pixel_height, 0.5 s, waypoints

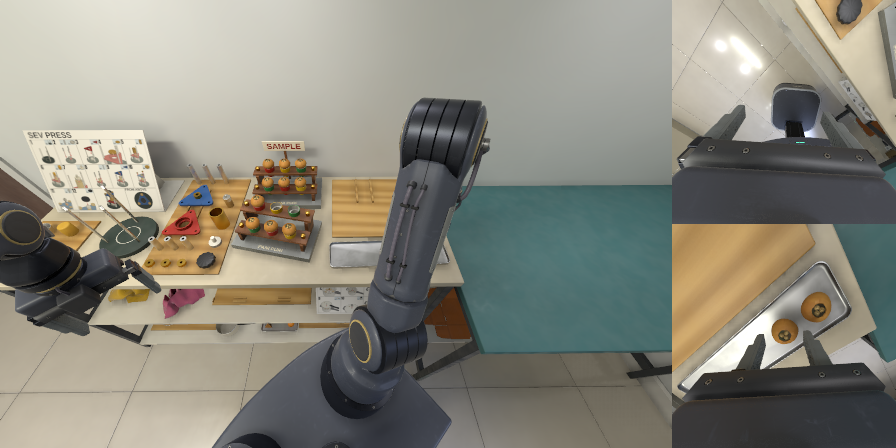R 271 627 443, 0 100 -1, 85 0 -53, 54. L -406 438 163, 0 100 0, 75 0 66, 110. Base. Head -41 50. Camera 687, 0 77 64, 100 0 0

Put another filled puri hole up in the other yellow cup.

R415248027 L119305250500500500500
